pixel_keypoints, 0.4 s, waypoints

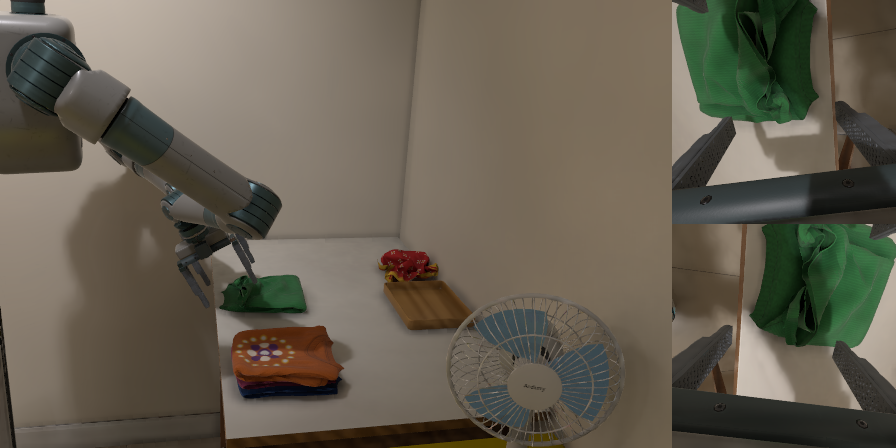R -272 169 1654, 40 83 37, 89 -45 4, 124. L -295 125 1780, 41 83 38, -89 45 -5, 124. Base. Camera 1539, 5 -95 -32

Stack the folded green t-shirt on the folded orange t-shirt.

R361589514369662517414612511 L363559513371628516411581510 B500500500
